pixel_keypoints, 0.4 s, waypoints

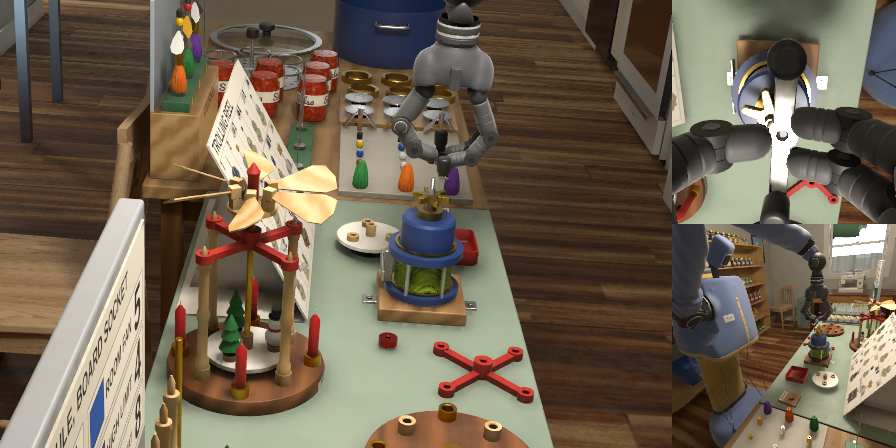R 154 -91 1619, -7 91 42, 100 8 0, 10, tips 0 -20 159, 15 13 160, -15 13 160. Base. Camera 807, 7 -91 -41

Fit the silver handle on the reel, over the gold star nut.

R605302499590419499603421499t500511493i500493496m500491495 B500500500
